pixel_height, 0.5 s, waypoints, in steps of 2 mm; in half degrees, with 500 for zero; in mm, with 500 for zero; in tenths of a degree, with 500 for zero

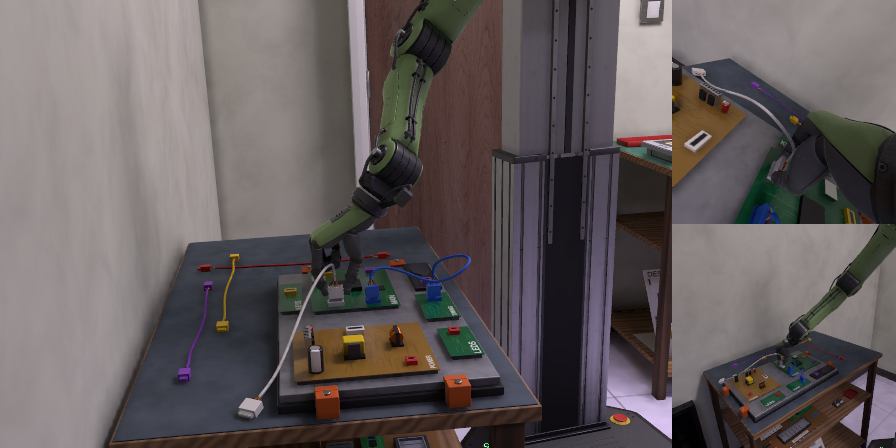R -24 426 1133, -3 100 -6, -99 -4 -10, 9, tips 16 30 124, 15 63 125, 6 45 63, -10 43 56. Base. Camera 1271, -1 27 96, 100 5 0

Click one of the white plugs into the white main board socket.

R334289419501501499491t504538481i508461480m500500500r500501500 B500500499
